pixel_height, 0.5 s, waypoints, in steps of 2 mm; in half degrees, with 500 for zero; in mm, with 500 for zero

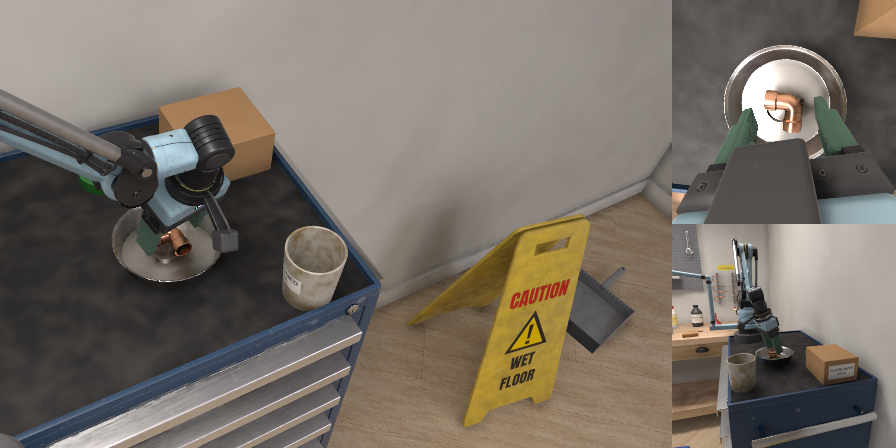R -102 762 662, -23 95 21, 68 0 74, 68. Camera 1784, 12 73 67, 99 -16 0

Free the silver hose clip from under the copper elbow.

R169243495500499500500
